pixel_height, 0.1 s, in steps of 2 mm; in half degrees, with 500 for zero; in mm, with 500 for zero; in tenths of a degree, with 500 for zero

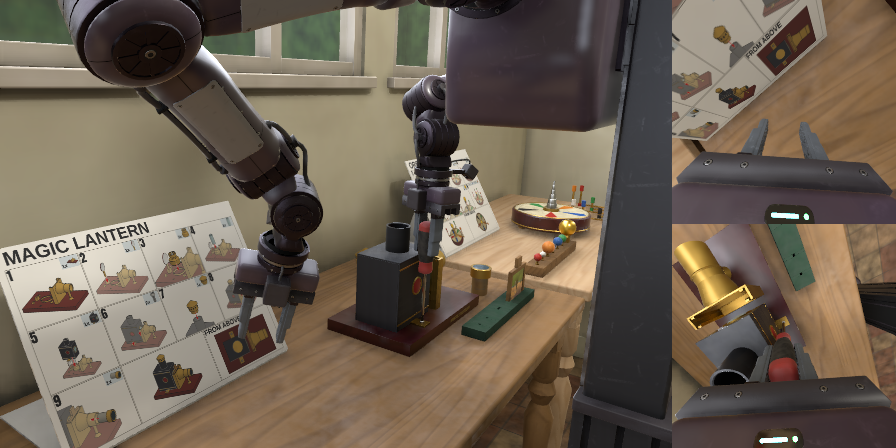R 179 307 1030, -3 100 -2, 53 0 -85, 29. L -101 358 756, -24 95 21, 96 21 17, 44. Base. Camera 1292, 0 25 97, 100 -2 0

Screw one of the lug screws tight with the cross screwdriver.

R425247491500517500471 L261330467 B500500500
